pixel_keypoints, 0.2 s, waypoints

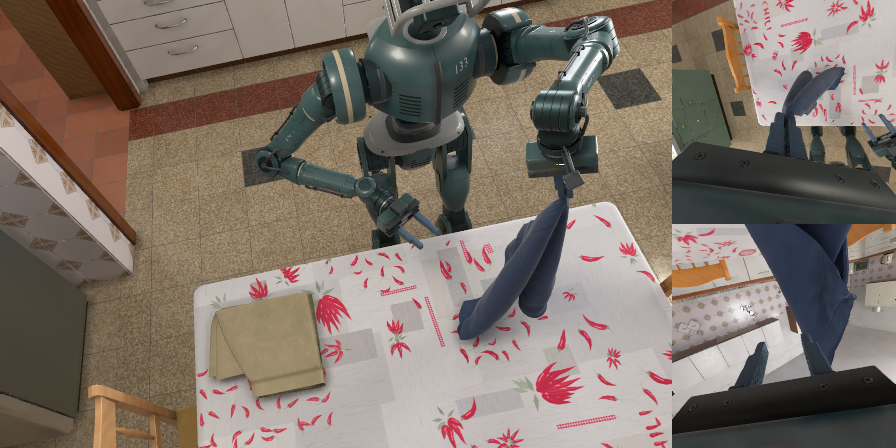R 226 33 1293, 67 59 -44, 73 -62 29, 47. L 426 -62 961, 39 56 73, -89 5 45, 3. Base. Camera 1404, -11 -51 -85

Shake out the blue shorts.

R554477500 L727369483722443482740440480
